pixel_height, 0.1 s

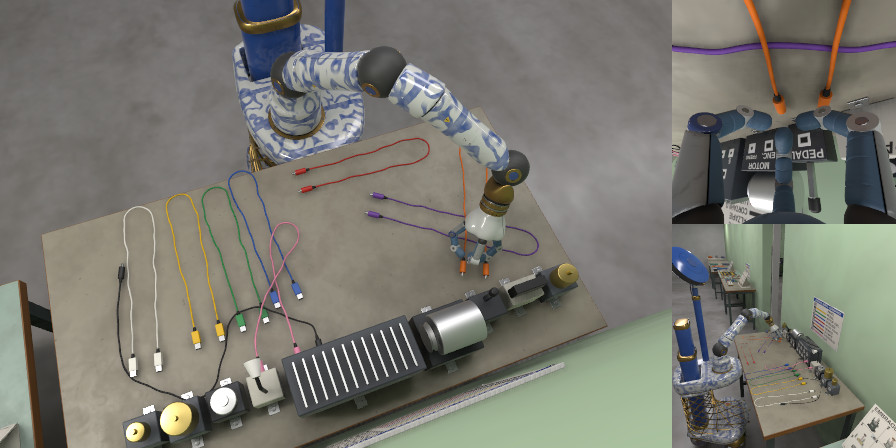R 336 1049 361, -16 84 -52, 70 -28 -66, 16, tips 0 -23 133, 20 11 133, 2 -1 122. Base. Camera 1086, 2 92 40, 100 -2 0

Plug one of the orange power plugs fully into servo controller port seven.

R468261038500500500509i500500500m512493480
